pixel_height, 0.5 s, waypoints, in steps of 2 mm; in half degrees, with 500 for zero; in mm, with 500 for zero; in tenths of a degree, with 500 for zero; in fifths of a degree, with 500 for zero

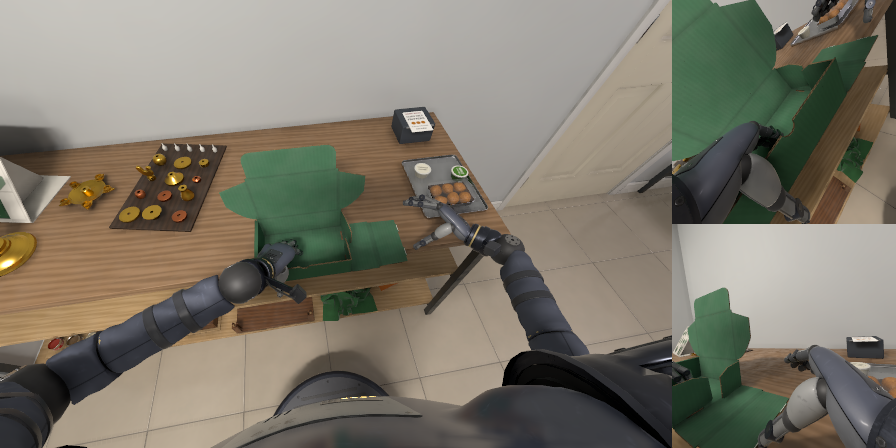R 204 599 420, -85 51 10, -20 -51 84, 96, tips 15 -12 123, 21 106 124, 4 106 126, -12 107 122, -28 104 102. L -120 649 307, 2 100 8, -32 8 -95, 96, tips 15 12 123, 21 -106 124, 4 -106 125, -12 -107 122, -28 -103 103. Base. Head -10 55. Camera 1461, 0 82 58, 100 0 0

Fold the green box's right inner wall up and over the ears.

R414228423498513508500t500500500i500500500m500500500r500499500l500500500 L288275397491499502500t500500500i500500500m499504503l500499499 B500500500 E502500
